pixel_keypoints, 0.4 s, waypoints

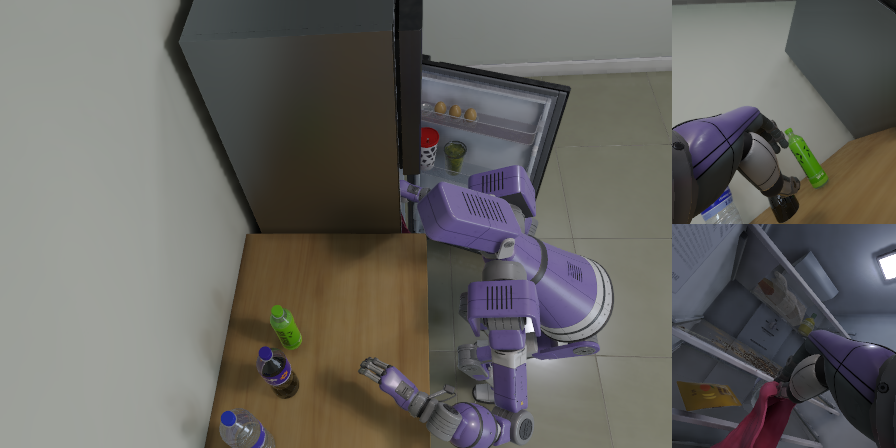R 195 -100 2031, -57 18 80, -71 -59 -37, 0, tips 15 39 125, 21 51 126, 9 53 127, -13 47 122. L 100 389 1435, -59 -4 81, 55 71 44, 45, tips 15 -17 124, 21 -77 125, 4 -77 125, -12 -78 122. Camera 2410, -12 -55 -83

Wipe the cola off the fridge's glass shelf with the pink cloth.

R572448500552461500549457500t507545473i497473485m496485491r500500500 L567735500544729501529704499t500501500i500500500m500500500r500500500
